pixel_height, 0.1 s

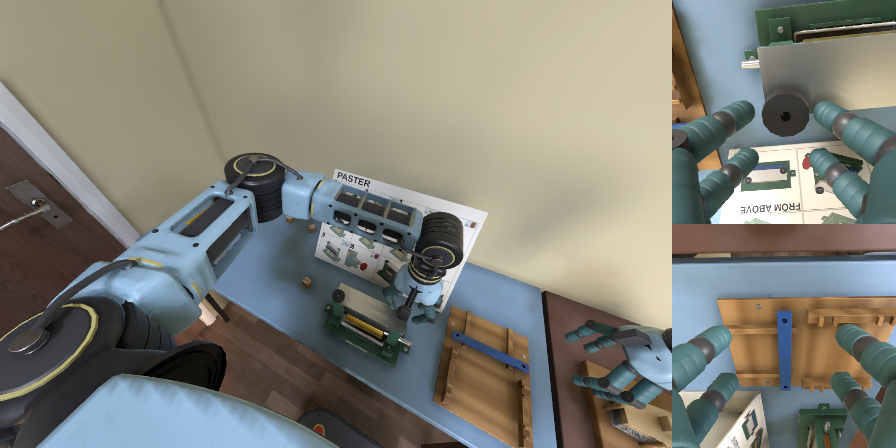R 476 495 119, -21 97 12, -48 0 -88, 66, tips 19 -41 131, 19 41 131, -19 41 131, -19 -41 131. L 158 489 230, 0 100 0, -83 0 56, 37, tips 18 27 131, 19 -27 131, -19 -26 131, -19 26 131. Base. Camera 637, 0 71 71, 100 0 0

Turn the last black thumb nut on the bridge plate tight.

R586362141500500500501t500500500i500500500m500500500r500500500 L407305148500509500491t500495500i500505500m500505500r500494500
